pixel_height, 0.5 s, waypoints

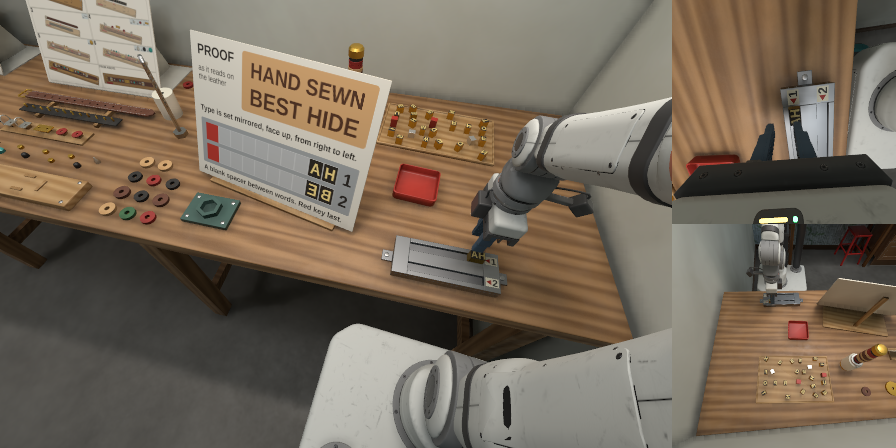R 275 477 291, 0 100 0, -27 0 -96, 26. Base. Camera 541, 0 83 56, 100 0 0

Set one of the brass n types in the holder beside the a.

R486170067500539501500 B500500500
